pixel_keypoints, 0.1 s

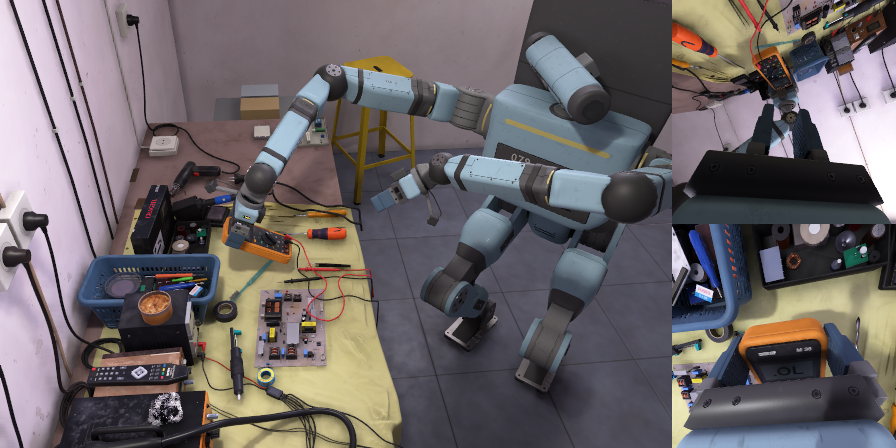R -262 18 1442, -46 73 50, -9 -60 79, 88. L 106 -52 1362, -85 46 26, -21 14 -97, 26. Camera 1065, 2 -77 -63

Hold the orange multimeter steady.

R437453483416524482414488477 L585434501
